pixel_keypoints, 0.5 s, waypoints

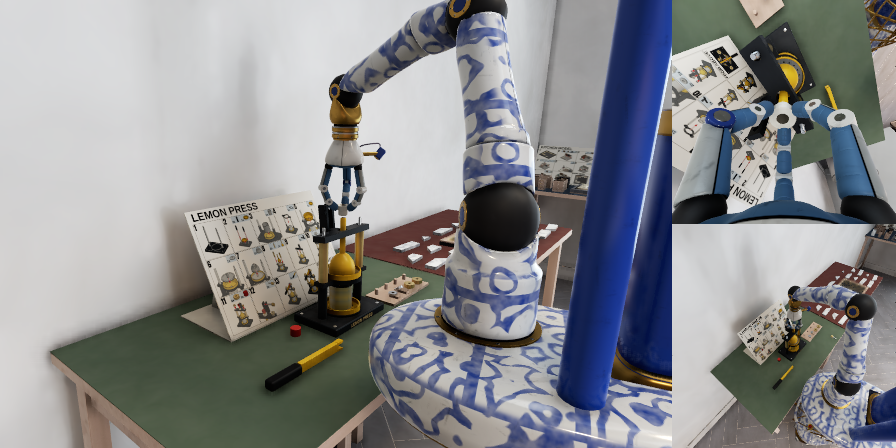R 18 -46 1049, -2 96 26, -15 26 -95, 26, tips 0 -22 146, 17 9 146, -19 11 146. Base. Camera 493, 2 -97 -24

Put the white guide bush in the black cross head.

R509412508508486501506490515t500509496i487494494m513493494 B500500500
